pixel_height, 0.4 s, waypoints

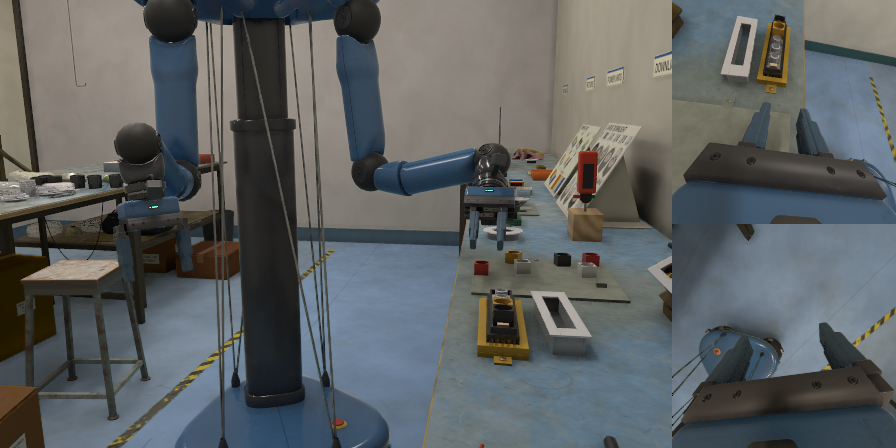R -316 262 986, 14 97 -19, -79 -1 -62, 94. L 279 242 1074, -23 61 -76, -96 0 29, 38. Base. Camera 330, 0 19 98, 100 2 0

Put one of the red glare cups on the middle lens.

R158269068 L482241069501502500500 B500500500
